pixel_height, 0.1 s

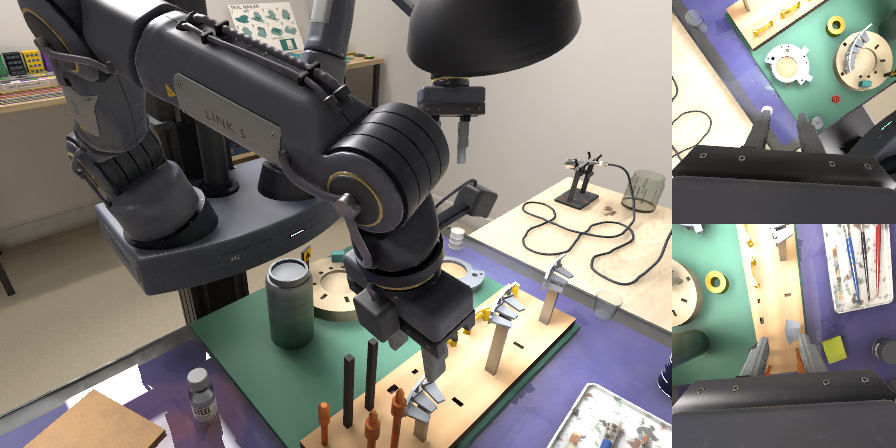R 80 332 312, 21 96 17, 61 1 -79, 40. L 204 296 741, 1 92 -38, -100 0 -3, 35. Base. Camera 488, 0 51 86, 100 0 0

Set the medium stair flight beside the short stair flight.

R430367139499495500500 L456148199496493499500 B500500500
